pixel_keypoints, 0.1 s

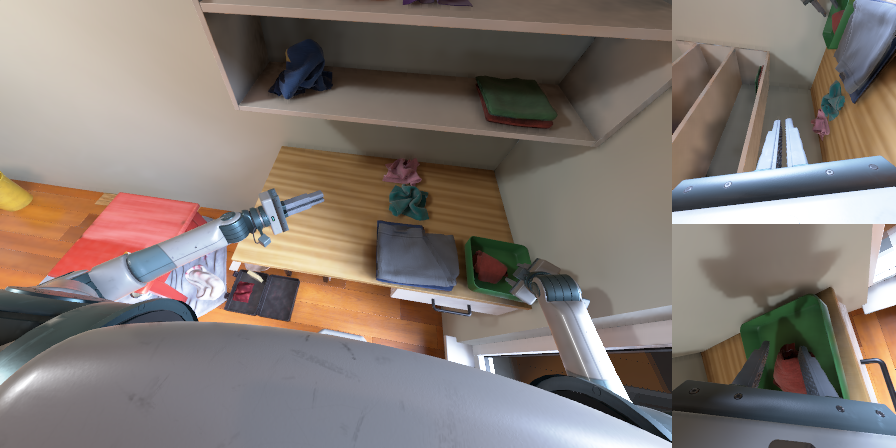R 629 175 782, 38 6 92, -53 83 16, 52. L -53 -83 689, 89 -36 28, 7 72 69, 8. Base. Head 10 58. Camera 1643, 0 -53 -85

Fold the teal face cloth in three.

R695582473685560478673585477 L445478500483466505481451495 B500500500
